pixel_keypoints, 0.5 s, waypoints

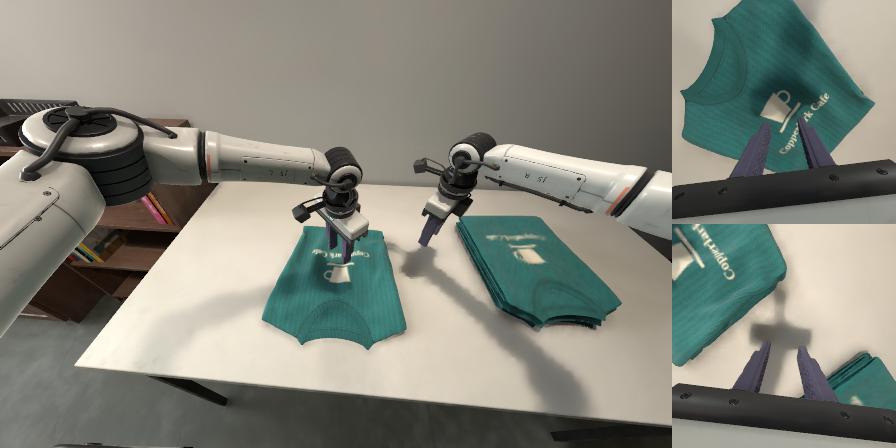R 257 31 618, 1 63 78, 72 -55 43, 44. L 9 72 584, 0 64 77, -62 -61 50, 44. Base. Camera 572, 0 -71 -70

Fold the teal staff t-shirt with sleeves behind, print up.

R638491433607545445628534425 L547576351525612349552625375 B500500500
